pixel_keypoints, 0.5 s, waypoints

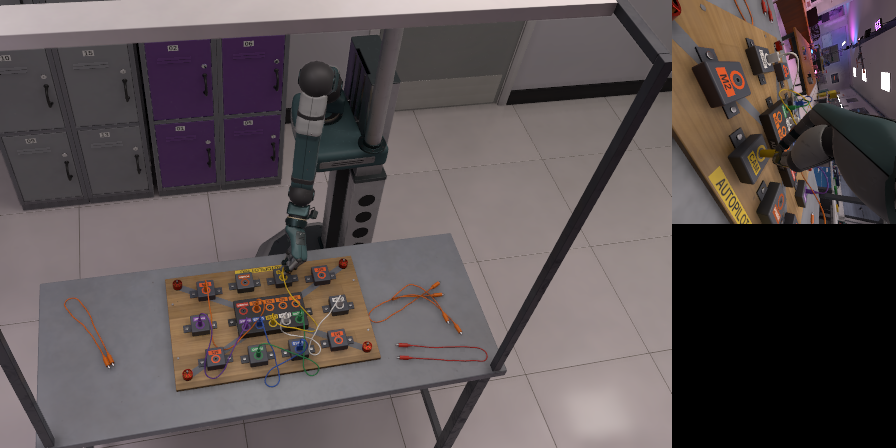R -153 137 2170, -52 71 47, 40 69 -60, 0, tips 12 40 124, 16 55 127, 7 44 63. Base. Camera 1846, 10 -63 -77

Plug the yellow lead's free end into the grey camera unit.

R467532507446568507448576507t505520493i504478491m500500500 B500500501
